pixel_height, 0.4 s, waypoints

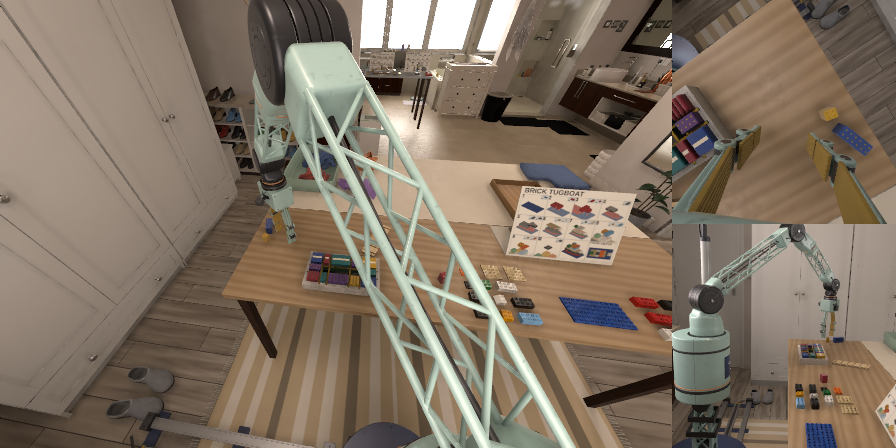R -222 692 707, 1 100 -2, -65 3 76, 90. Base. Camera 783, 0 67 74, 100 0 0

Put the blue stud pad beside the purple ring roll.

R267216085503557501500
